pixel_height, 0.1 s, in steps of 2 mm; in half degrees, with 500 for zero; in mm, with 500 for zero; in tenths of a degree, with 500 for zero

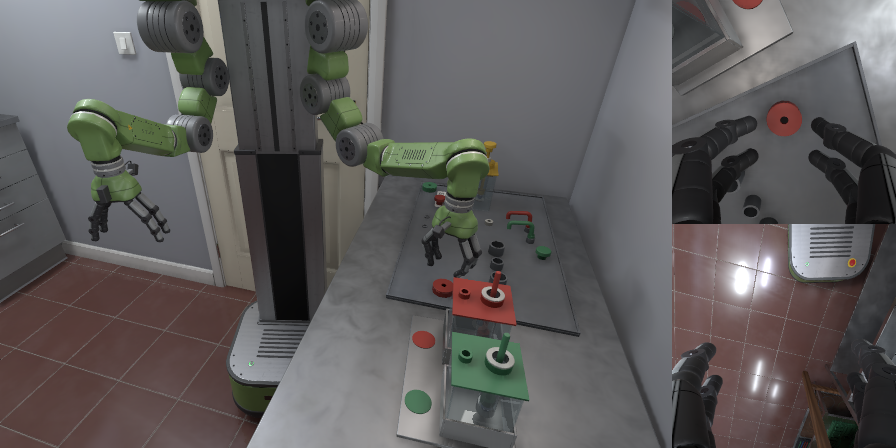R -476 482 771, 0 100 0, 100 0 -4, 126, tips 18 -74 147, 18 74 147, -18 74 147, -18 -74 147. L 255 563 748, -2 100 -1, -73 0 68, 52, tips 19 34 147, 18 -34 146, -18 -34 147, -18 34 147. Base. Camera 1454, -1 52 86, 100 1 0

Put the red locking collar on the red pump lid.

R130231486500500500500 L446266440502499498500t500500500i500500500m500500500r500500500 B500500500
